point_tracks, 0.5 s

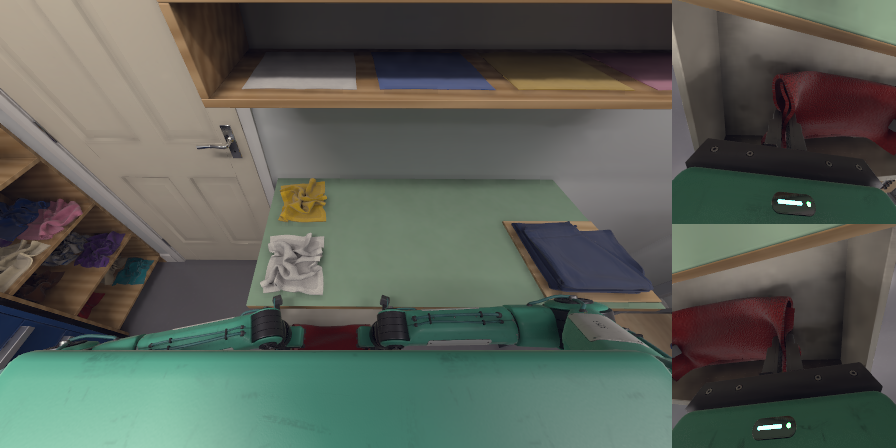R 97 374 696, -18 60 78, 98 12 14, 7. L -127 374 697, 18 60 77, 98 -11 -15, 8. Base. Head 0 52. Camera 1526, 0 -61 -79
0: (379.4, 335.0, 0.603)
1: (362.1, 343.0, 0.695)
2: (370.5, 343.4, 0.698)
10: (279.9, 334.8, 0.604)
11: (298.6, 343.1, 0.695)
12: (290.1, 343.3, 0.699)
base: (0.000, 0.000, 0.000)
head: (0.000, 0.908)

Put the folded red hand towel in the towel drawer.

0: (375.8, 336.0, 0.634)
1: (361.5, 343.7, 0.726)
2: (369.1, 343.9, 0.729)
10: (284.2, 335.8, 0.635)
11: (299.6, 343.8, 0.727)
12: (292.3, 343.9, 0.730)
